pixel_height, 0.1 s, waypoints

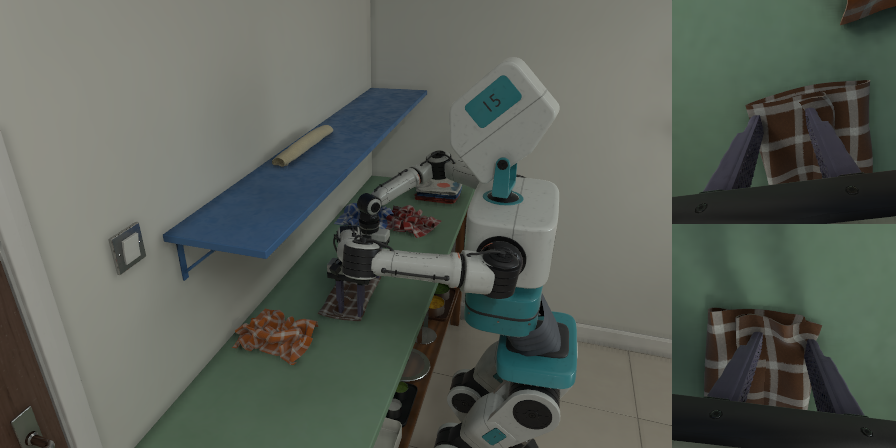R 79 983 1599, 0 100 0, 93 0 -36, 50. L 9 983 1381, 0 100 0, -93 0 36, 51. Base. Camera 999, -2 44 90, 100 4 0

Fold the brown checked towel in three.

R368272013499500499485 L349310012499499500484 B500500500
